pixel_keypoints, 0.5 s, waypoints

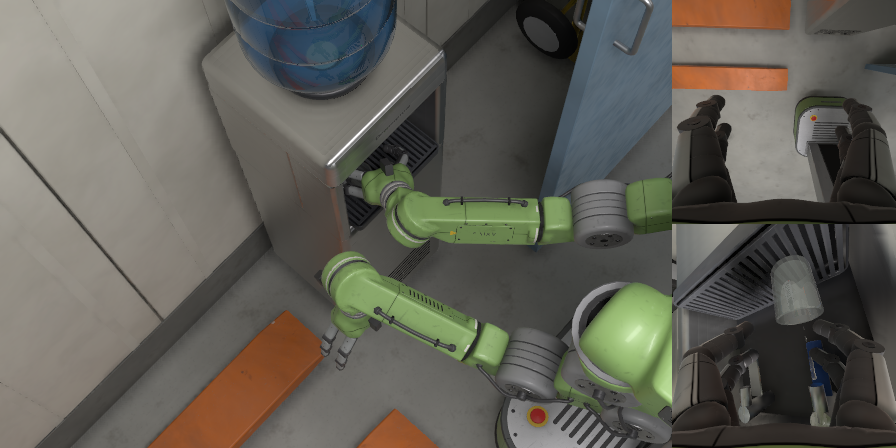R 62 -116 1880, -28 -43 86, -95 25 -19, 65, tips 18 -41 146, 18 40 147, -18 39 146, -18 -40 146. L 45 184 1755, 8 38 92, 69 -69 22, 126, tips 18 74 147, 18 -74 147, -18 -74 147, -18 74 147. Camera 1813, -8 -38 -92

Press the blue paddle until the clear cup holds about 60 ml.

R549441501551394501506411501t500500500i500500500m500503501 L520623500552609500496697500
